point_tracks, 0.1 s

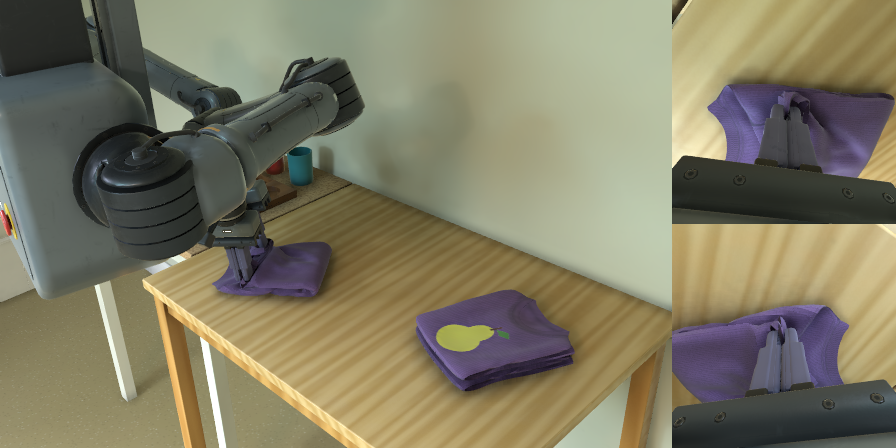R -176 90 1406, 14 84 52, -97 2 22, 5. L -157 36 1511, 28 88 38, 94 -17 -30, 4. Base. Camera 777, -5 -88 -47
0: (228.8, 217.0, 1.343)
1: (248.6, 270.5, 1.403)
2: (236.0, 270.6, 1.409)
10: (238.0, 187.6, 1.465)
11: (263.2, 239.4, 1.507)
12: (252.3, 241.4, 1.514)
base: (0.000, 0.000, 0.000)

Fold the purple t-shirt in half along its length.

0: (228.4, 216.8, 1.343)
1: (251.0, 270.4, 1.401)
2: (232.4, 270.5, 1.409)
10: (237.9, 187.3, 1.464)
11: (265.7, 238.7, 1.505)
12: (249.0, 241.7, 1.516)
